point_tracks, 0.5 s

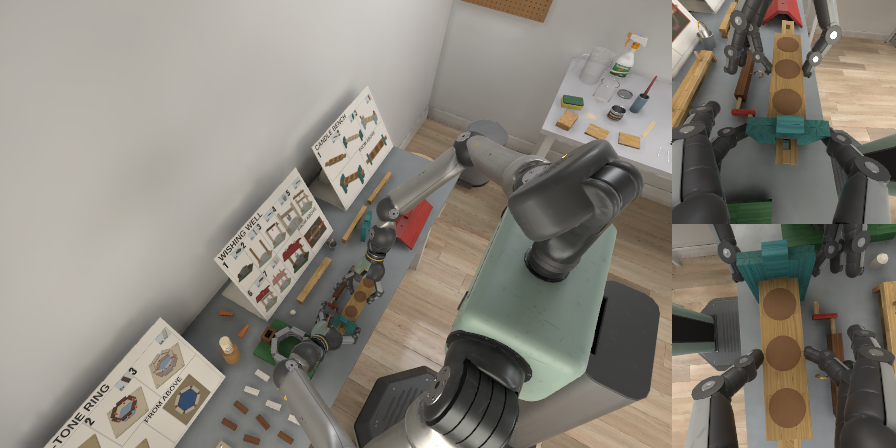R 80 227 1346, -25 83 50, -86 -43 29, 43, tips 0 -32 145, 23 78 146, 0 29 146, -23 78 145. L 21 304 1294, 44 -18 88, 84 43 -33, 75, tips 0 50 145, 23 -78 145, 0 -42 143, -23 -78 145. Base. Camera 1295, 1 -59 -81
0: (370.7, 264.4, 1.286)
1: (368.6, 298.4, 1.336)
2: (351.5, 289.1, 1.355)
3: (0.000, -0.032, 0.145)
4: (0.023, 0.078, 0.146)
5: (0.000, 0.029, 0.146)
6: (-0.023, 0.078, 0.145)
10: (323.9, 338.2, 1.188)
11: (354.9, 329.5, 1.279)
12: (328.9, 314.0, 1.310)
13: (0.000, 0.050, 0.145)
14: (0.023, -0.078, 0.145)
15: (0.000, -0.042, 0.143)
16: (-0.023, -0.078, 0.145)
base: (0.000, 0.000, 0.000)

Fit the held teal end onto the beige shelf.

0: (370.7, 264.6, 1.287)
1: (369.2, 299.0, 1.337)
2: (350.7, 288.9, 1.356)
3: (0.000, -0.034, 0.145)
4: (0.023, 0.078, 0.145)
5: (0.000, 0.031, 0.146)
6: (-0.023, 0.078, 0.146)
10: (323.9, 338.4, 1.191)
11: (352.8, 328.6, 1.283)
12: (330.9, 315.6, 1.310)
13: (0.000, 0.018, 0.139)
14: (0.023, -0.079, 0.145)
15: (0.000, 0.001, 0.130)
16: (-0.023, -0.079, 0.145)
